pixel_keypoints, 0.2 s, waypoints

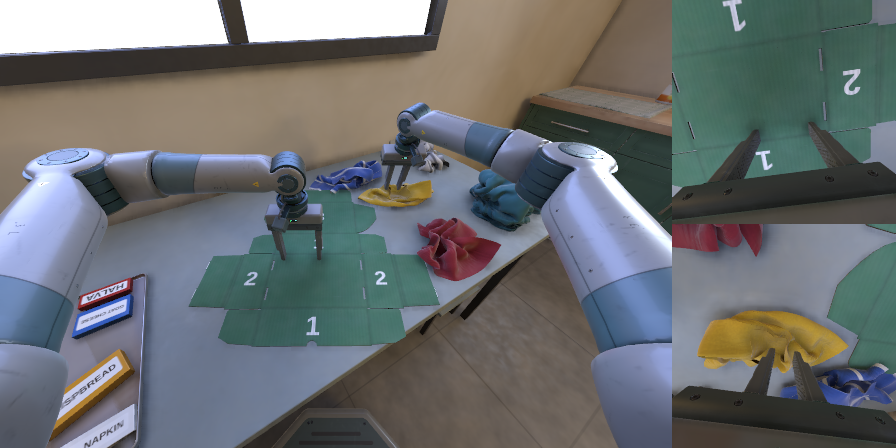R 207 -141 818, -1 52 85, -100 0 -1, 33. L -97 86 631, 0 73 69, -100 0 -1, 89. Base. Head 0 43. Camera 510, 0 -73 -68

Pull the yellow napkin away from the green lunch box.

R551386449552426459535426458 L461501507445546506486546506 B500500500
